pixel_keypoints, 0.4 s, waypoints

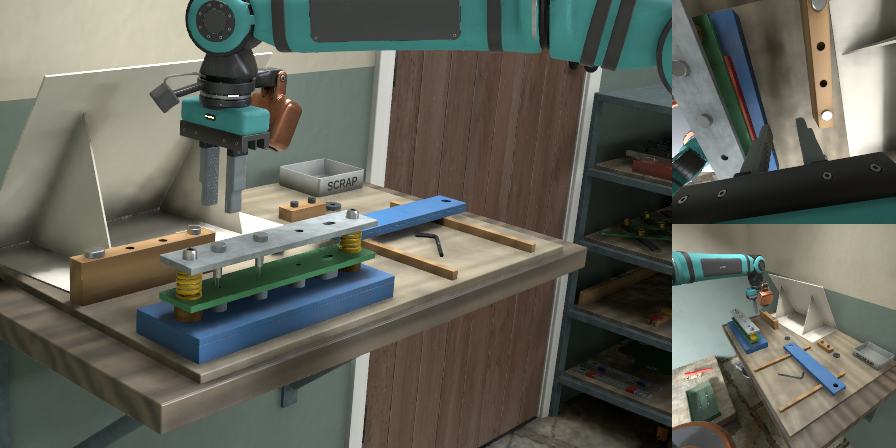R -143 -31 1297, -7 96 28, -76 -24 61, 32. Base. Camera 493, 7 -95 -29

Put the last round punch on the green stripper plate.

R362339550373479550347466549 B500500500
